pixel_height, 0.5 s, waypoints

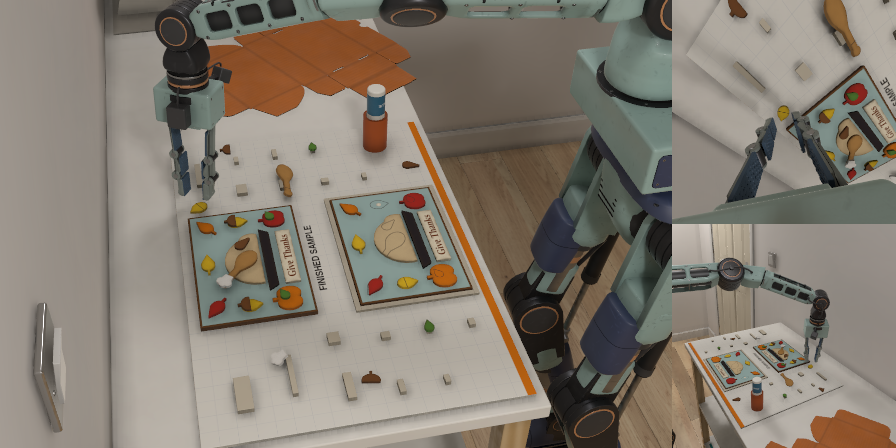R -237 958 1190, -3 99 -12, 95 -1 -30, 31. Base. Camera 1018, 0 66 75, 100 1 0

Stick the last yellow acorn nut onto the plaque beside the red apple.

R199197028500518501500 B500500500
